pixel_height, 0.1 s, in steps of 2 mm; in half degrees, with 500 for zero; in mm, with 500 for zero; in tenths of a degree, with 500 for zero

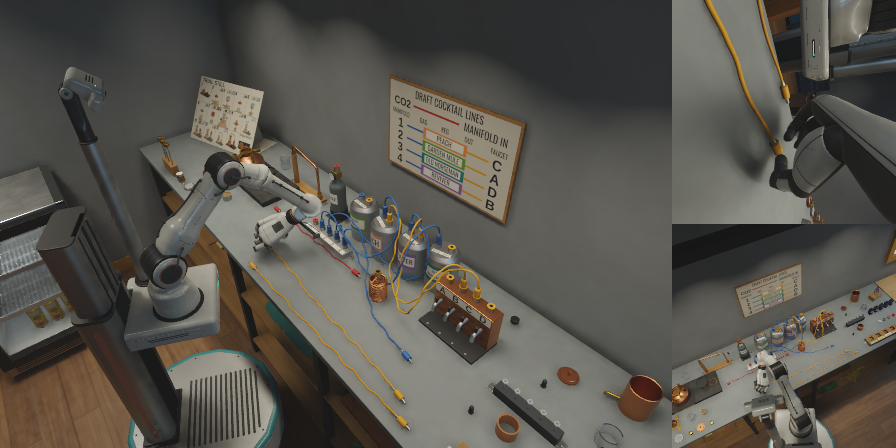R -363 1208 1458, -42 75 51, -77 0 -64, 16, tips 24 40 155, 24 93 157, 9 61 105, -14 57 94, -30 55 85. Base. Camera 2029, -4 61 79, 100 6 0

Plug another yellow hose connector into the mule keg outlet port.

R266245403502500500501t500499501i500500500m500500500r500500500l500500500 B500500500
